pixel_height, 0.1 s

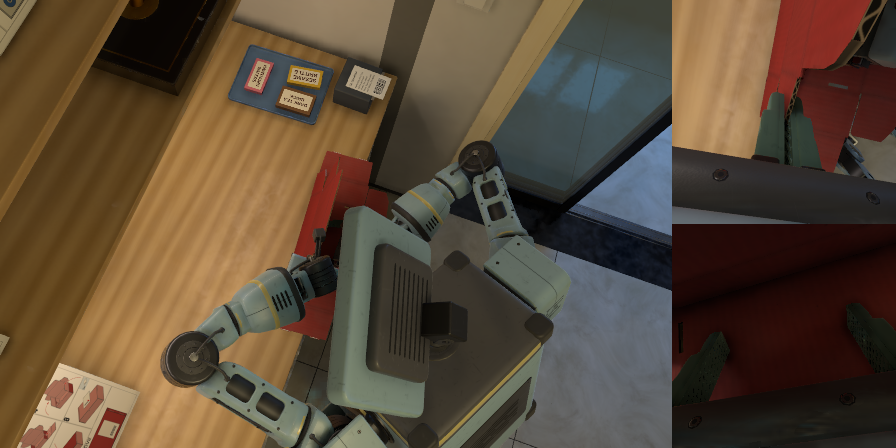R 76 1573 511, -73 64 25, 32 0 95, 99. L 33 1421 397, -10 93 35, 94 20 -26, 2. Base. Camera 1591, 7 94 34, 100 -7 0

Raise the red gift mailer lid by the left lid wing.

R320241011499503498500 L284258174493502476498 B500500500
